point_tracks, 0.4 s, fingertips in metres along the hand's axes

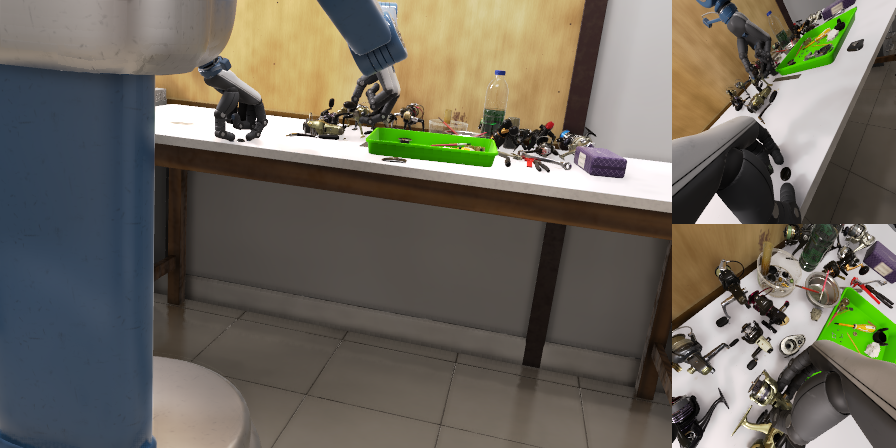R 70 -328 1944, -64 70 33, 74 67 2, 23, tips 21 44 176, 33 88 178, 8 88 177, -14 60 80, -31 59 72. L -253 -215 1735, -9 96 27, -71 13 -69, 19, tips 24 -38 154, 24 -96 156, 9 -61 105, -14 -57 94, -30 -56 85. Camera 1040, 8 -96 -28
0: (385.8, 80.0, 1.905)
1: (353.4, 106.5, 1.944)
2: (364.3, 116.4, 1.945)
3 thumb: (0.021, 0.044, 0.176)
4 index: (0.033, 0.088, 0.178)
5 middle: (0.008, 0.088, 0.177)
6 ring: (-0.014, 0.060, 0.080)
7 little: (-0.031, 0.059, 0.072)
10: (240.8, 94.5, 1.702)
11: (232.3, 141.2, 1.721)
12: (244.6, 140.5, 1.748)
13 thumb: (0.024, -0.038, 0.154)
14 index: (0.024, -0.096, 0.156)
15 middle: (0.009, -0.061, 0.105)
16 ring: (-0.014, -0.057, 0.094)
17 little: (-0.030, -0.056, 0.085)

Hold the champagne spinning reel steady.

0: (385.8, 80.1, 1.905)
1: (355.1, 108.2, 1.944)
2: (362.4, 114.7, 1.945)
3 thumb: (0.025, 0.077, 0.163)
4 index: (0.031, 0.071, 0.172)
5 middle: (0.007, 0.070, 0.170)
6 ring: (-0.014, 0.060, 0.079)
7 little: (-0.030, 0.059, 0.072)
10: (241.0, 95.0, 1.702)
11: (233.6, 141.5, 1.724)
12: (243.7, 141.0, 1.746)
13 thumb: (0.025, -0.043, 0.154)
14 index: (0.024, -0.091, 0.156)
15 middle: (0.009, -0.062, 0.105)
16 ring: (-0.014, -0.056, 0.094)
